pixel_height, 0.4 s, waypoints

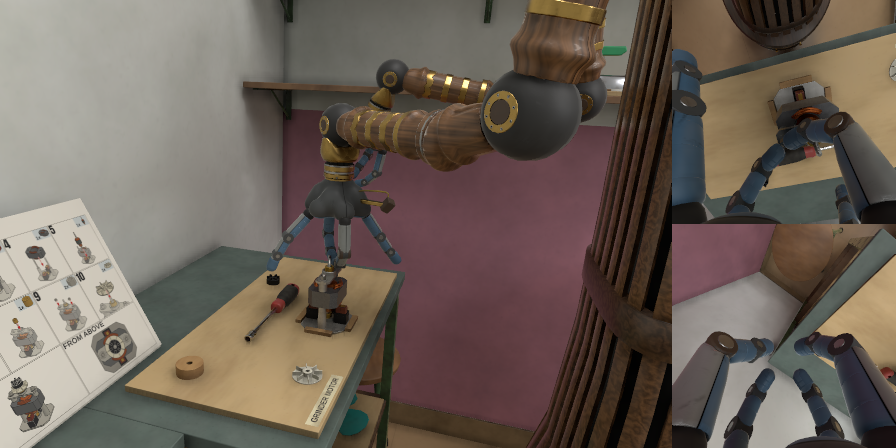R 44 224 1283, -33 91 26, -50 7 -86, 44, tips 0 -32 179, 32 0 179, 0 31 179, -31 0 179. L 11 349 926, -1 100 0, 25 0 -97, 5, tips 0 12 162, 134 0 168, 0 -12 162, -128 0 170. Base. Camera 471, 1 27 96, 100 -4 0

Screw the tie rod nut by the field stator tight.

R348174247500500500501t500500500i500500500m500500500r500500500 L334265120500427500506t500503500i499500501m500496500r500500500 B500500500
